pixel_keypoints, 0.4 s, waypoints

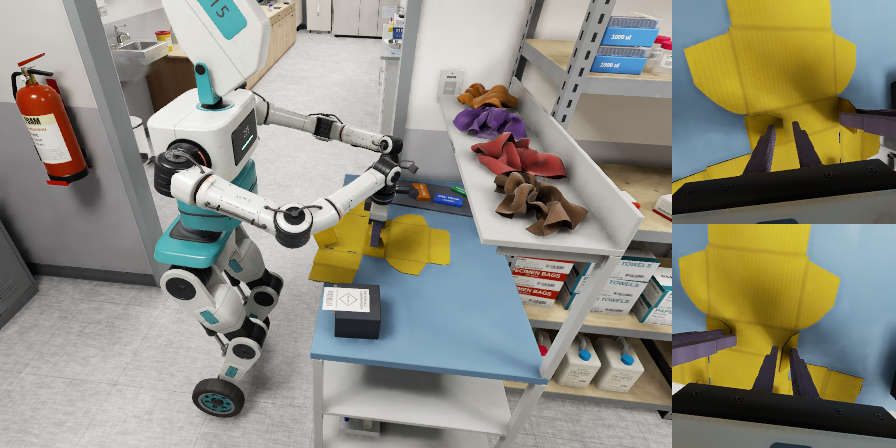R 121 48 1220, -4 72 69, -23 66 -71, 22. L 150 -5 1339, -10 96 26, -20 24 -95, 32. Base. Camera 1621, 2 -81 -58

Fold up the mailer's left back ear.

R545483500537528485537533497 L549434492543489503545482501
